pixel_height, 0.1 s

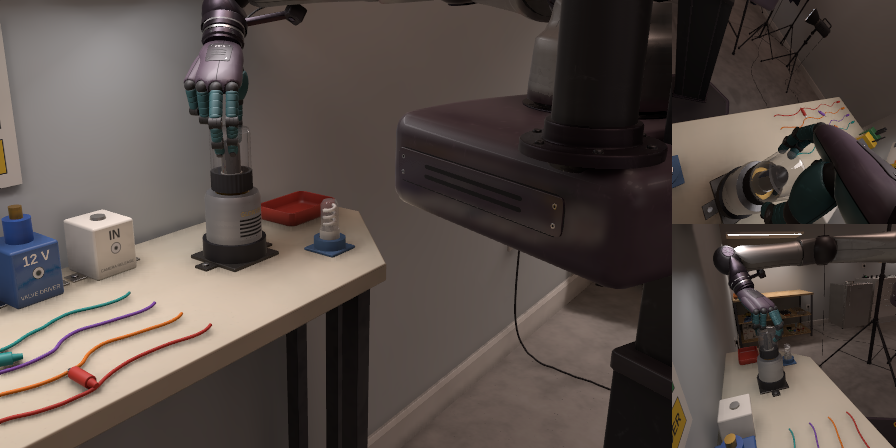R -147 213 1017, 0 100 0, -4 0 -100, 63, tips 16 7 124, 25 85 125, 7 86 125, -10 42 57, -22 41 51. Camera 386, 0 31 95, 100 0 0

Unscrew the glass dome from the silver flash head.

R230140172500510500505t499499500i499502500m499501500r500498505l501498505
